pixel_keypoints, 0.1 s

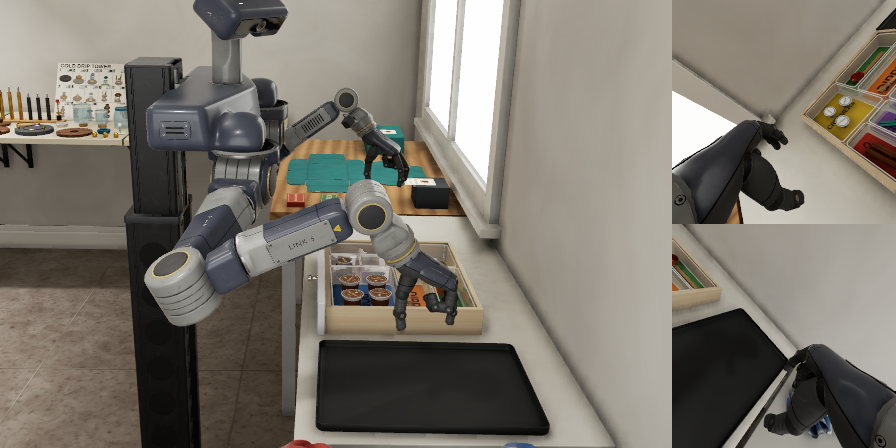R 148 157 1229, -3 94 33, 96 -7 27, 47, tips 15 4 124, 15 89 125, 6 43 74, -10 41 66, -21 39 59. L 130 -119 2022, -2 94 33, -97 -10 22, 70, tips 15 -4 124, 24 -89 126, 6 -89 125, -10 -40 66, -21 -39 60. Base. Camera 1531, 2 -94 -33

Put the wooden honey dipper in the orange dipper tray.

done
